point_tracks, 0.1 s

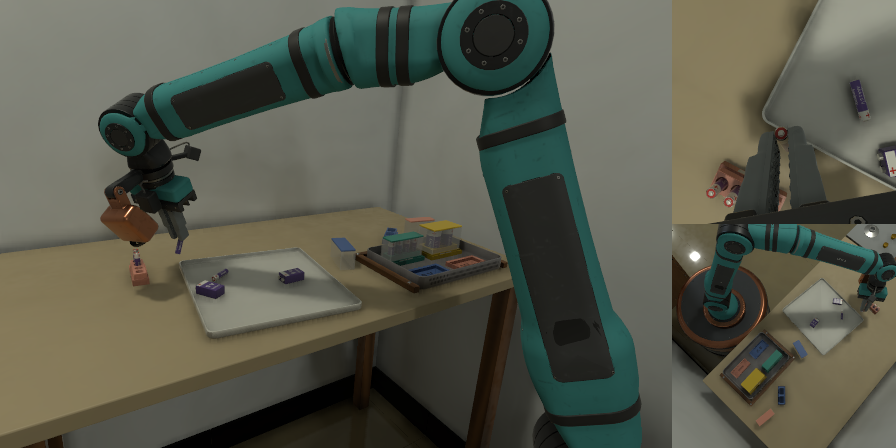R -305 16 840, 10 79 61, 92 17 -37, 9. Camera 367, 6 -95 -29
0: (156.1, 178.3, 0.767)
1: (171.6, 229.9, 0.845)
2: (183.4, 232.5, 0.834)

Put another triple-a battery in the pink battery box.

0: (126.4, 189.1, 0.733)
1: (153.5, 233.3, 0.826)
2: (162.1, 235.0, 0.819)
